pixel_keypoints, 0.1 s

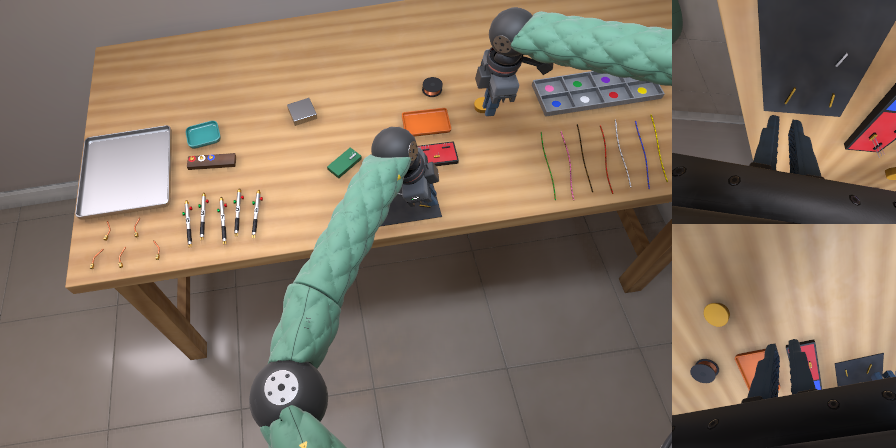R 343 -261 1229, 3 50 86, 10 86 -50, 13. L 211 -60 1222, 48 40 78, 0 -89 45, 13. Camera 1089, -7 -50 -86

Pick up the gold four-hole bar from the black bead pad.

R664265500 L574427512592455511593474511
